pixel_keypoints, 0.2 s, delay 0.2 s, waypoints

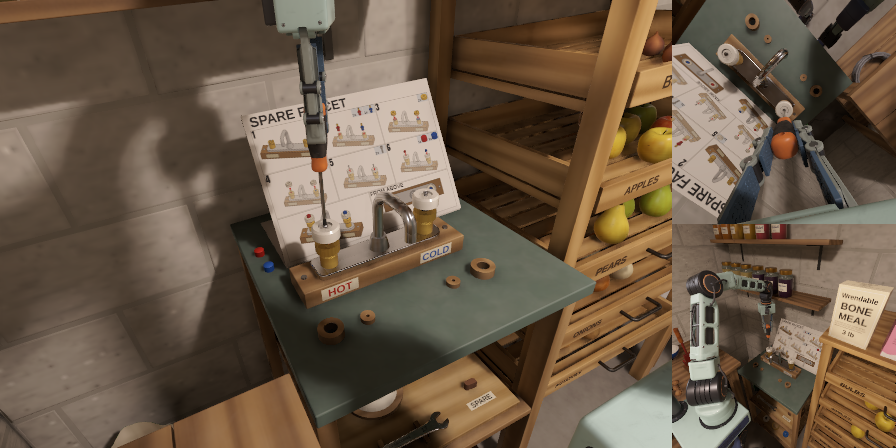R -26 -143 551, 7 84 54, -9 55 -83, 31. Base. Camera 474, -8 -84 -54

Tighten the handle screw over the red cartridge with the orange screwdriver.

R471201498479339475482345521 B500500500
